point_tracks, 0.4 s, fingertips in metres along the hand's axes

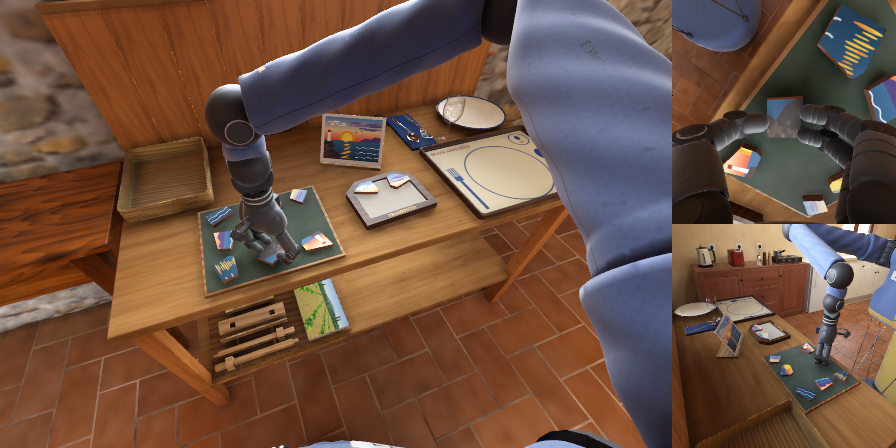R -154 68 736, 0 67 75, -84 -40 36, 35, tips 0 -30 159, 15 28 160, -15 28 160. Camera 627, 0 -66 -75
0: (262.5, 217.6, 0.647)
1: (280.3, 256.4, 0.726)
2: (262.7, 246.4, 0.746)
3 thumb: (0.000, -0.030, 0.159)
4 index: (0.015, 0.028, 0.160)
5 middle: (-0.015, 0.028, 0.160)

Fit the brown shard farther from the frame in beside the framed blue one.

0: (275.6, 204.1, 0.640)
1: (290.7, 241.9, 0.725)
2: (275.1, 237.9, 0.733)
3 thumb: (0.000, -0.023, 0.156)
4 index: (0.015, 0.023, 0.159)
5 middle: (-0.015, 0.023, 0.159)
